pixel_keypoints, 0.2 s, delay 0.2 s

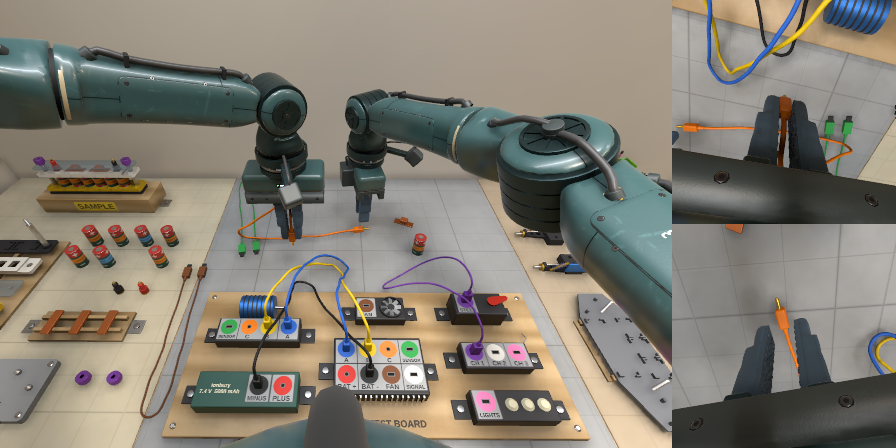R 54 -25 667, 0 73 68, 15 68 -72, 19. L -72 10 539, 0 74 67, -100 0 0, 10. Base. Head 0 43. Camera 1296, 0 -73 -68

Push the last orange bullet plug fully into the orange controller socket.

R531428550525489542529507544 L447414500449508500461508500
